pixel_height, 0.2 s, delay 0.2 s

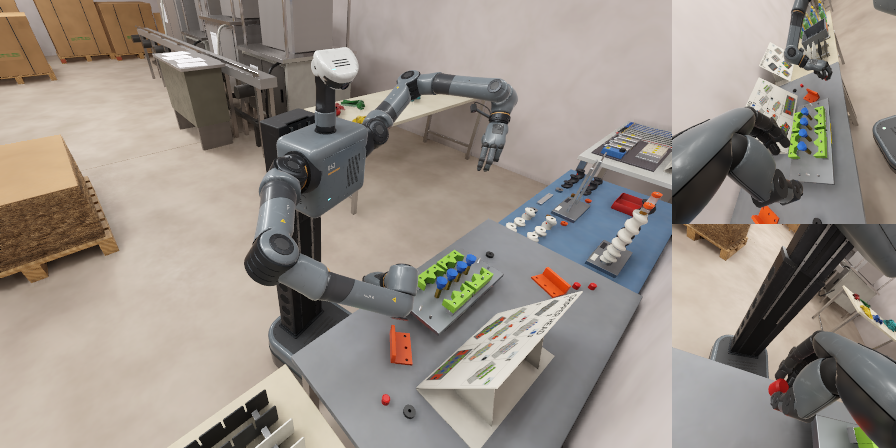R 128 784 632, 0 100 -1, -38 1 93, 13, tips 17 31 123, 25 62 124, 6 59 124, -14 43 56. L 524 488 1001, 0 100 0, 32 0 95, 47, tips 17 -15 124, 26 -78 124, 6 -78 125, -13 -40 66. Base. Camera 898, 1 61 79, 100 -2 0

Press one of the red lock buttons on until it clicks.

R394279152500509499487t501517495i499492497m500491496r500500500 L482162410500500500499t500500500i500500500m500500500r500500500 B500500500
